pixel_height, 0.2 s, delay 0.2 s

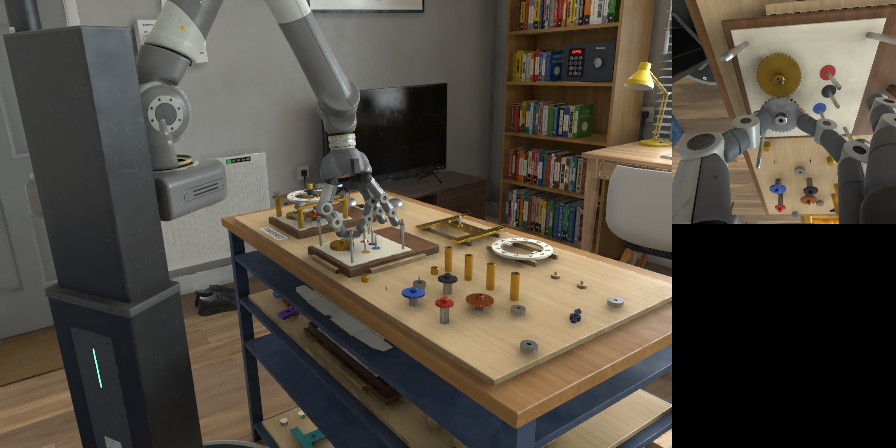R 16 362 1154, 6 99 -13, 91 0 41, 29, tips 0 -27 176, 30 98 176, 0 25 178, -30 99 175. Base. Camera 461, -1 30 95, 100 5 0

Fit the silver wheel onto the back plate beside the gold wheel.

R350226094500500500485t500516494i500500500m500478491r500500500 B500500500
